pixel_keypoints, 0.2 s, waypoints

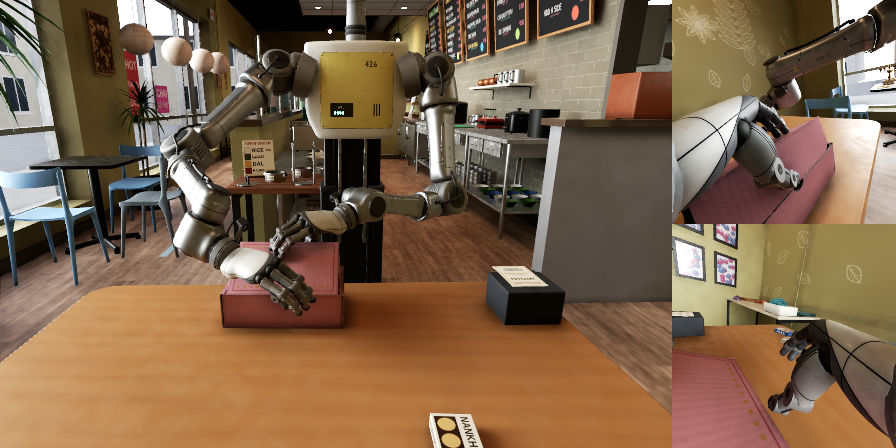R -77 144 788, 62 75 23, 54 -19 -82, 68, tips 12 9 134, 25 93 136, 7 93 135, -11 93 131. L -117 63 956, -66 74 12, 47 28 83, 63, tips 12 -9 134, 24 -86 135, 6 -90 136, -12 -88 131. Base. Camera 1193, 0 -96 -28

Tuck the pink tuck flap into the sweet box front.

R417543500448614503471611497t500500500i500499500m500500500r500500500 L482484499456547495440537508t502491500i500499500m500518495r501503500 B500500500
